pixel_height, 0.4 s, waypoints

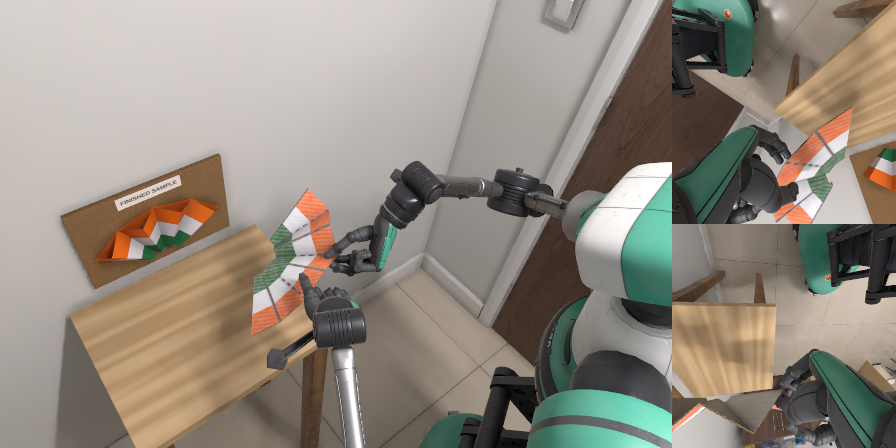R 39 756 617, -95 27 -18, 32 89 -34, 0, tips 15 40 123, 23 51 125, 6 50 125, -10 42 56, -22 42 51. L -1 759 548, -38 19 90, -40 -92 3, 33, tips 15 -22 124, 24 -71 125, 6 -71 125, -10 -41 65, -21 -39 59. Base. Camera 1002, 5 73 68, 100 -6 0

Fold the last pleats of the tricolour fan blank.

R331254247498495502500t505532482i496484491m498484490r501499500l501499500 L312306249500500500501t500500500i499499501m500501500r500501500l500500500 B500499500
